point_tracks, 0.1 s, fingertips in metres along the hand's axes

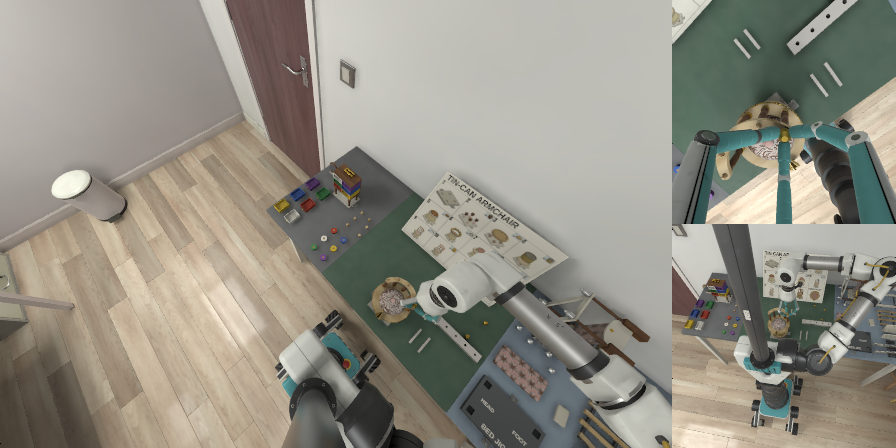R 239 249 737, -2 43 90, -46 80 -39, 10, tips 0 -11 199, 11 6 198, -8 5 199. Base. Camera 1772, 0 -45 -89
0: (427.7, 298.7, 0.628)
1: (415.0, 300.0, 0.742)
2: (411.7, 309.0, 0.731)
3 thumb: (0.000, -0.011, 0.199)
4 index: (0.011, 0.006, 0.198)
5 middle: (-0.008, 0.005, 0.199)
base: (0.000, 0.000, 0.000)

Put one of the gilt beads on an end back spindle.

0: (429.4, 297.7, 0.631)
1: (415.3, 301.0, 0.743)
2: (413.1, 307.0, 0.735)
3 thumb: (0.000, 0.002, 0.193)
4 index: (-0.007, -0.005, 0.190)
5 middle: (0.008, -0.004, 0.192)
